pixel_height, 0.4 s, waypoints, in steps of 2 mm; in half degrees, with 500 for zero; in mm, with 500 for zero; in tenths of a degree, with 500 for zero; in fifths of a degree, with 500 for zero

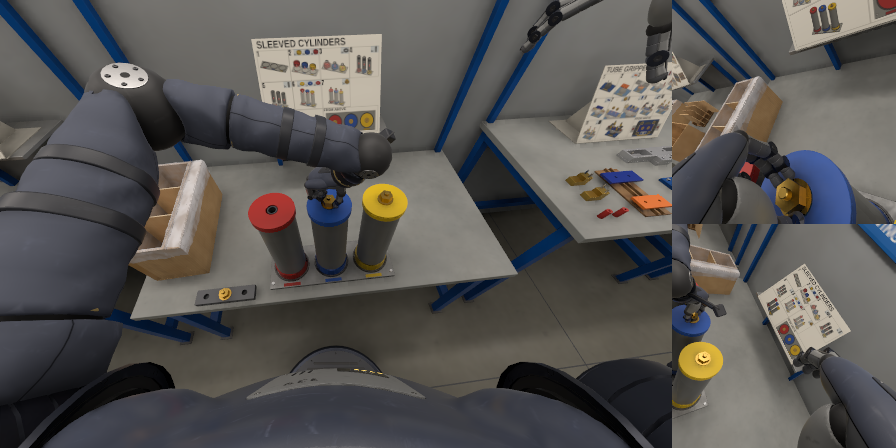R 359 136 380, 0 100 -1, -70 0 71, 96, tips 15 -32 111, 21 124 112, 4 125 112, -12 126 109, -30 121 88. L -19 434 381, 0 100 1, 80 0 -60, 31, tips 14 -24 125, 24 -70 125, 6 -69 126, -10 -40 66, -21 -39 60. Base. Head 0 55. Camera 1504, 0 82 57, 100 0 0

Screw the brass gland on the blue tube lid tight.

R580064684500498500500t500500500m500500500r500500500l500500500 L328198535500541500482t501486496i499506498m500506497r500500497l500500497 B500500500
